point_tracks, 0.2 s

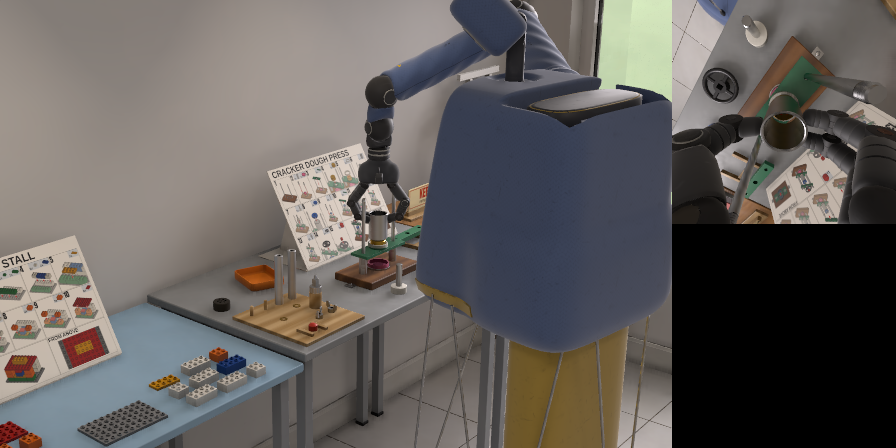R 116 -9 2914, 0 95 31, -100 -3 9, 42, tips 0 -35 160, 15 30 160, -15 30 160. Base. Camera 1815, 0 -95 -32
0: (377.7, 177.5, 2.876)
1: (388.6, 220.0, 2.911)
2: (365.8, 219.3, 2.917)
3: (0.000, -0.035, 0.160)
4: (0.015, 0.030, 0.160)
5: (-0.015, 0.030, 0.160)
base: (0.000, 0.000, 0.000)

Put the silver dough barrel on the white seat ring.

0: (377.4, 178.7, 2.877)
1: (385.5, 221.1, 2.912)
2: (368.2, 220.7, 2.916)
3: (0.000, -0.027, 0.157)
4: (0.015, 0.023, 0.158)
5: (-0.015, 0.024, 0.158)
